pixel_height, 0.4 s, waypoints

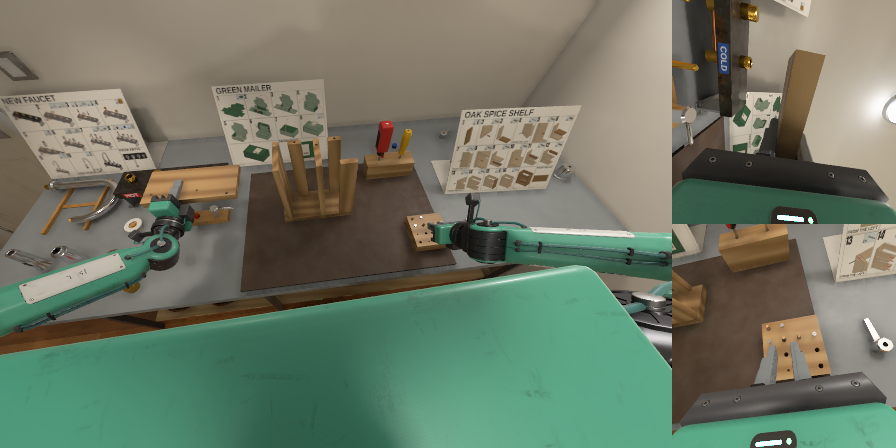R 308 592 359, -10 75 66, 99 1 14, 20. L -447 496 430, -14 1 99, 1 -100 1, 18. Base. Head -9 58. Camera 706, 0 85 53, 100 0 0

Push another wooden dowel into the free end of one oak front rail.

R425221073500500500500 L180186211500500500482 B500500500
